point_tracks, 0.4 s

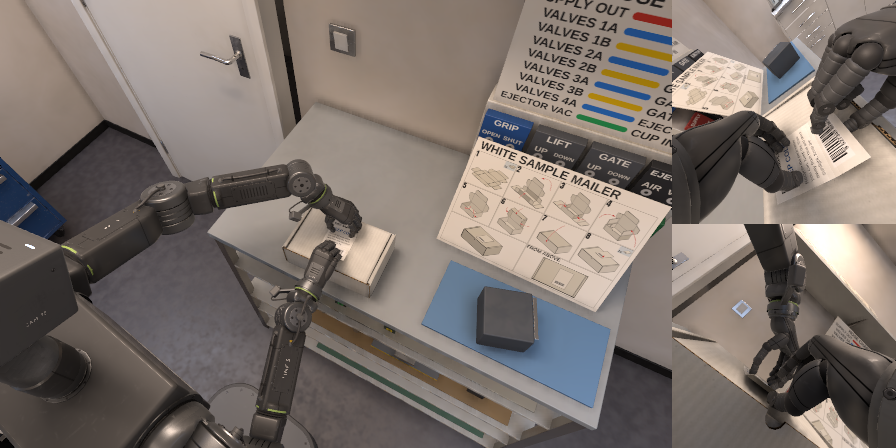R -14 63 1051, 41 -31 86, 22 -88 -42, 14, tips 12 19 104, 13 53 106, 6 38 60, -8 34 53, -18 33 48. L 16 19 1093, 6 54 84, -96 -19 19, 36, tips 13 -15 104, 17 -63 106, 3 -63 105, -11 -64 102, -23 -66 91. Base. Camera 1838, -5 -54 -84
0: (307.0, 267.8, 0.948)
1: (327.9, 254.2, 1.058)
2: (330.8, 242.6, 1.044)
3: (0.012, 0.019, 0.104)
4: (0.013, 0.053, 0.106)
5: (0.006, 0.038, 0.060)
6: (-0.008, 0.034, 0.053)
7: (-0.018, 0.033, 0.048)
10: (339.1, 203.2, 0.992)
11: (331.0, 228.1, 1.098)
12: (351.7, 232.3, 1.087)
13: (0.013, -0.015, 0.104)
14: (0.017, -0.063, 0.106)
15: (0.003, -0.063, 0.105)
16: (-0.011, -0.064, 0.102)
17: (-0.023, -0.066, 0.091)
base: (0.000, 0.000, 0.000)

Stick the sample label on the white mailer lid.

0: (303.3, 273.6, 0.940)
1: (324.8, 258.7, 1.050)
2: (327.4, 248.3, 1.037)
3: (0.013, 0.023, 0.105)
4: (0.013, 0.054, 0.106)
5: (0.006, 0.038, 0.061)
6: (-0.008, 0.034, 0.055)
7: (-0.017, 0.033, 0.049)
10: (339.4, 204.5, 0.997)
11: (330.6, 229.1, 1.103)
12: (352.0, 233.5, 1.092)
13: (0.013, -0.015, 0.105)
14: (0.017, -0.065, 0.106)
15: (0.003, -0.067, 0.106)
